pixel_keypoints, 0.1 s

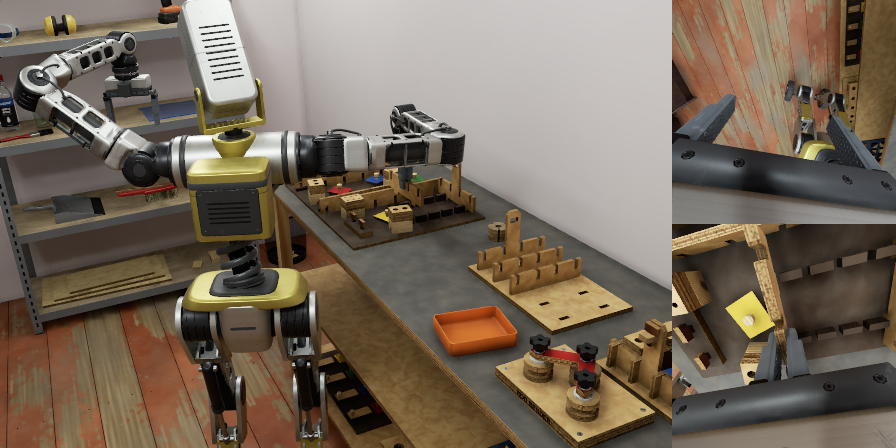R 205 -117 2077, 5 91 41, 92 -20 34, 8. L -546 -279 1910, 6 91 41, 100 -4 -4, 110. Base. Camera 1713, -6 -91 -41

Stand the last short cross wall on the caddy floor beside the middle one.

R572358482569419483575417481 L292280500 B500500500
